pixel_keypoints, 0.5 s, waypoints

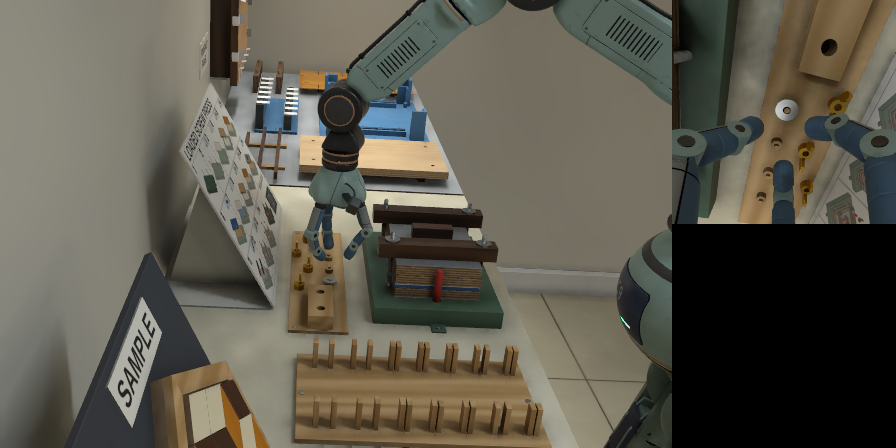R -5 42 1437, -7 92 39, -97 -16 20, 38, tips 0 -27 147, 24 14 146, -24 13 146. Base. Camera 671, 7 -92 -40

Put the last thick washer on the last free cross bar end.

R499483510509583510479575510i500500500m500500500 B500500500
